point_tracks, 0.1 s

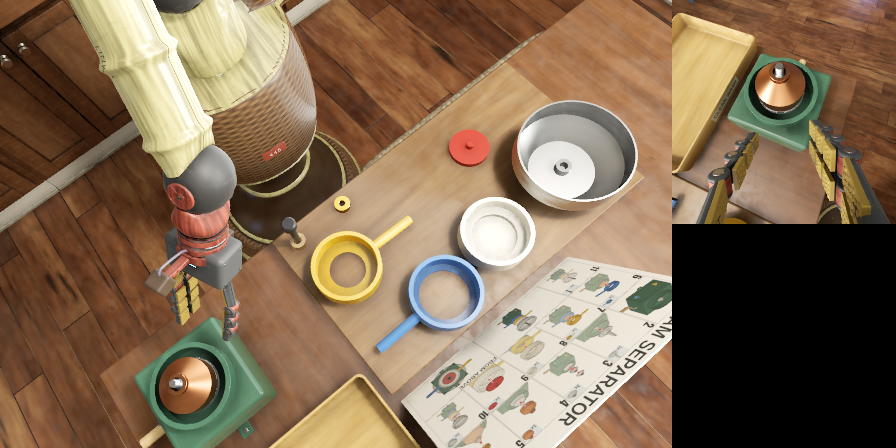R -199 146 749, -15 72 68, -88 -41 24, 64. Camera 939, -11 -34 -94
0: (204.1, 266.2, 0.667)
1: (229.3, 329.5, 0.739)
2: (184.9, 305.0, 0.759)

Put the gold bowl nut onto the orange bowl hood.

0: (227.0, 230.0, 0.682)
1: (251.1, 286.0, 0.766)
2: (216.6, 269.0, 0.781)
